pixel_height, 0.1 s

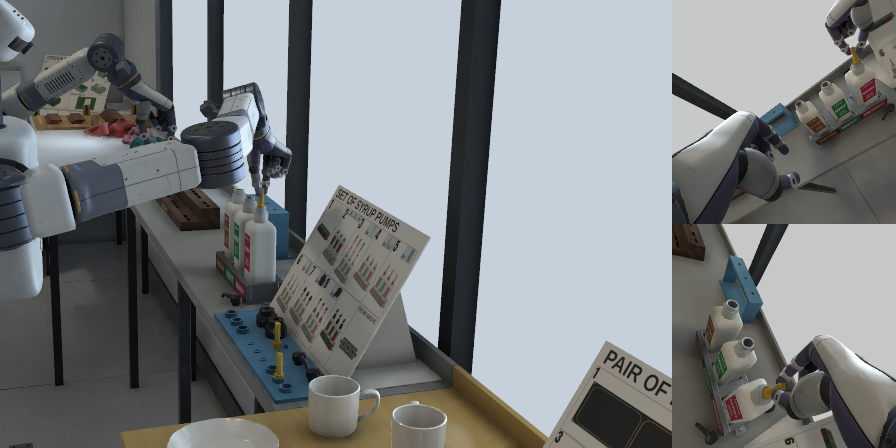R -141 416 1889, -3 100 3, 48 -2 88, 0, tips 15 35 124, 16 55 126, 6 45 63, -10 43 56, -22 42 50. L -388 347 2024, 0 100 0, -93 0 -37, 15, tips 15 -26 125, 15 -67 126, 6 -43 74, -10 -40 66, -21 -39 60. Base. Camera 659, 1 25 97, 100 -4 0

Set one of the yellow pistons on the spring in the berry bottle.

R261191235500500500501t501512497i502488495m500500500r500499501l500500500 L156141312500500500499t500501500i500499500m500500500r500500500l500500500 B500500500
